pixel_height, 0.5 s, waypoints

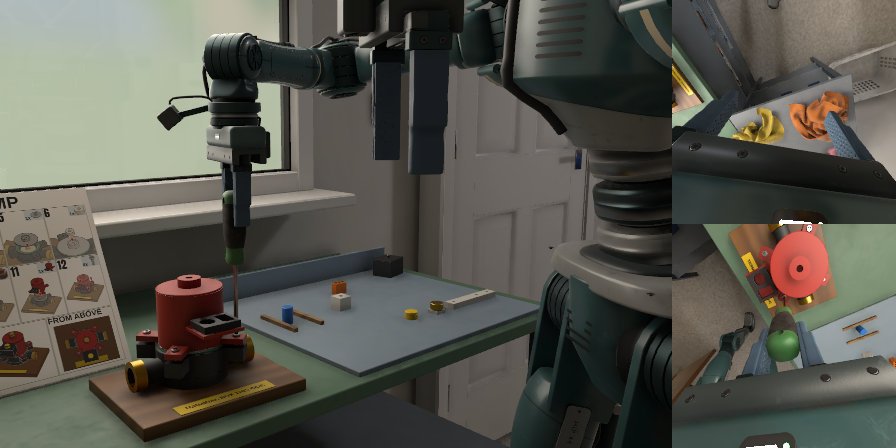R -135 142 890, 0 100 0, -46 0 89, 31. L 47 28 467, 0 100 0, 13 0 -99, 110. Base. Camera 393, 0 17 99, 100 0 0

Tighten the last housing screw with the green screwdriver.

R235216248500584500491 L402148365 B500500500
